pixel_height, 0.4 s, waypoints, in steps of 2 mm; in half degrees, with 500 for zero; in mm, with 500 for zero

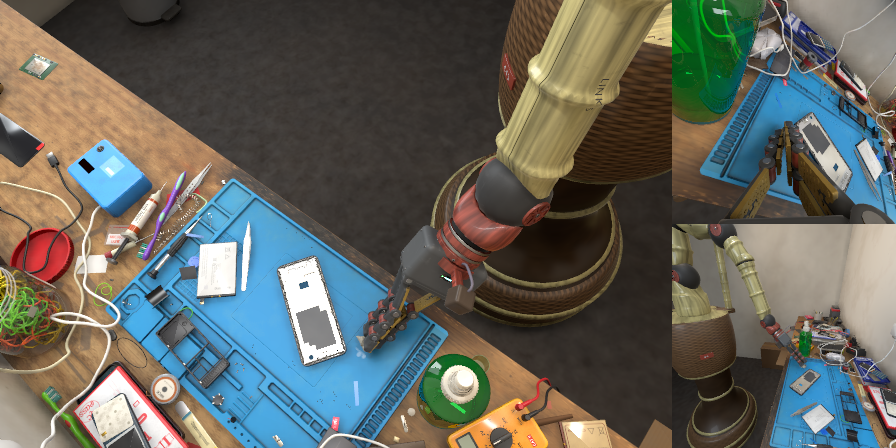R -12 684 151, -59 69 -42, -81 -52 28, 2. Camera 1475, -9 90 43, 99 10 0

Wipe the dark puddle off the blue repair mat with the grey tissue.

R375345395500500500503
